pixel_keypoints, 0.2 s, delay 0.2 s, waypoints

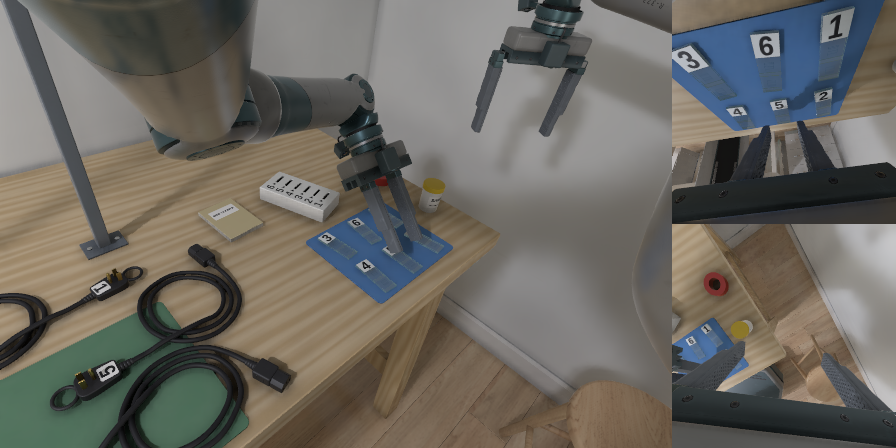R 336 -186 737, -10 78 62, 99 3 11, 128. L 121 28 683, 38 92 9, 74 -36 56, 44. Camera 1262, 10 -77 -62

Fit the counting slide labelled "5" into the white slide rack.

R700256500 L541433506577515506555536505
